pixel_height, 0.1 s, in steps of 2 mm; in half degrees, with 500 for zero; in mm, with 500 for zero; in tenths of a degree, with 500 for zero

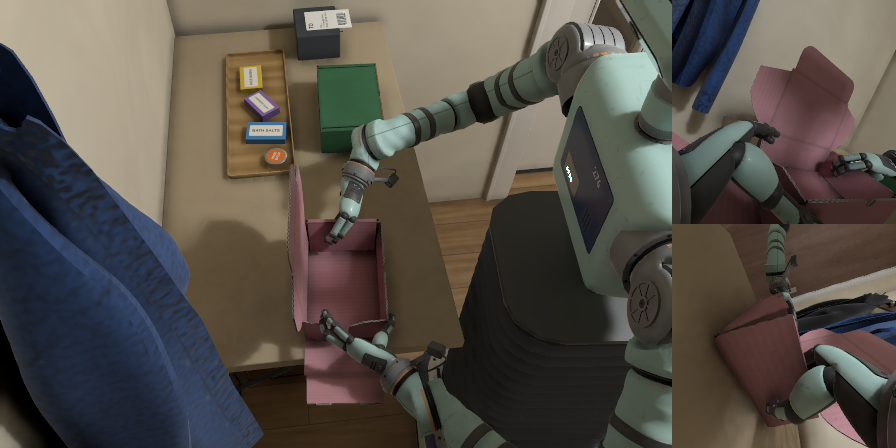R -13 987 700, -49 81 -32, -6 -39 -92, 22, tips 10 21 104, 15 54 105, 3 57 105. L 32 956 508, -11 23 97, 98 20 6, 81, tips 13 20 98, 18 -99 99, 3 -98 100. Base. Camera 1881, -1 80 59, 100 1 0

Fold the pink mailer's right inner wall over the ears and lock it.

R331235447514498492501t501501499i500501500m500502500 L356315460501500497500t499498501i500500500m493502501 B500500500
